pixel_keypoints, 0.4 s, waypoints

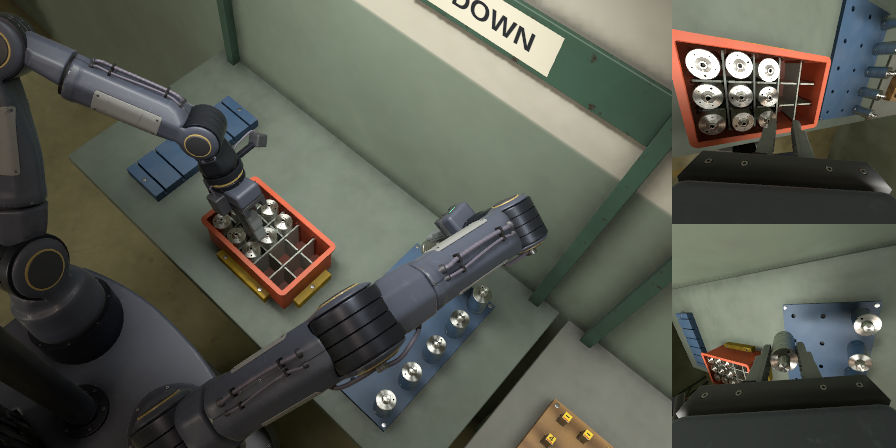R 189 39 1107, -34 17 93, 64 76 9, 35. L -149 11 1132, 28 71 65, 66 34 -66, 21. Base. Camera 1138, 3 -49 -87

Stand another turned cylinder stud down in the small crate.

R594539505542503482552531498 L385409531429488486421489494 B500500500
